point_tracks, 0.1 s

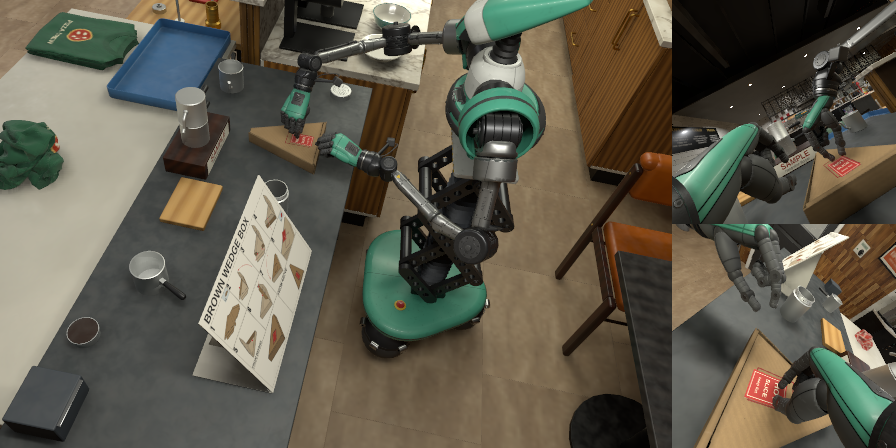R -119 -294 1723, -9 62 78, -33 72 -61, 3, tips 15 34 124, 16 60 125, 6 44 75, -10 40 66, -21 39 59. L -42 -230 1616, -74 4 67, 52 66 54, 9, tips 15 -30 124, 15 -63 125, 6 -44 74, -10 -40 66, -21 -39 60. Base. Camera 2096, 10 -63 -77
0: (299.3, 101.7, 1.630)
1: (299.2, 129.4, 1.730)
2: (296.5, 133.7, 1.716)
3: (0.015, 0.034, 0.124)
4: (0.016, 0.060, 0.125)
5: (0.006, 0.044, 0.075)
6: (-0.010, 0.040, 0.066)
7: (-0.021, 0.039, 0.059)
10: (351.1, 141.2, 1.536)
11: (323.5, 150.2, 1.624)
12: (318.4, 143.1, 1.609)
13: (0.015, -0.030, 0.124)
14: (0.015, -0.063, 0.125)
15: (0.006, -0.044, 0.074)
16: (-0.010, -0.040, 0.066)
17: (-0.021, -0.039, 0.060)
base: (0.000, 0.000, 0.000)

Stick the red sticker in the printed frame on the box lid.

0: (296.6, 101.8, 1.628)
1: (296.6, 129.4, 1.729)
2: (293.8, 133.9, 1.714)
3: (0.015, 0.034, 0.125)
4: (0.015, 0.060, 0.125)
5: (0.006, 0.044, 0.074)
6: (-0.010, 0.039, 0.066)
7: (-0.022, 0.039, 0.059)
10: (346.4, 149.4, 1.574)
11: (320.7, 158.7, 1.665)
12: (316.0, 150.9, 1.652)
14: (0.015, -0.064, 0.125)
16: (-0.010, -0.040, 0.065)
